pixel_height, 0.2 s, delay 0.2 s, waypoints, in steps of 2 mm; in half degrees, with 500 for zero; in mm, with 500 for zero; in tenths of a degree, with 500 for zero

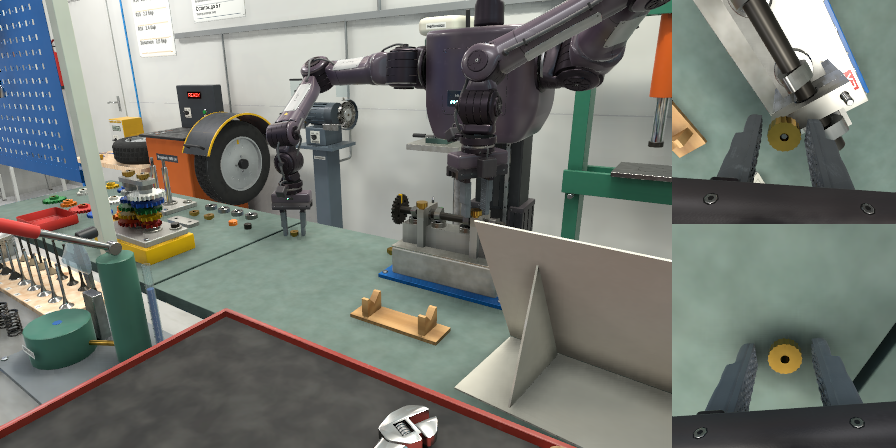R -147 486 1373, 0 100 -1, -99 0 13, 42. L 270 315 972, 0 100 0, 96 0 28, 33. Base. Camera 1360, -2 32 95, 100 5 0

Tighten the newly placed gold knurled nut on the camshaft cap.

R294230437500500501500 L474209522500445500500 B500500500
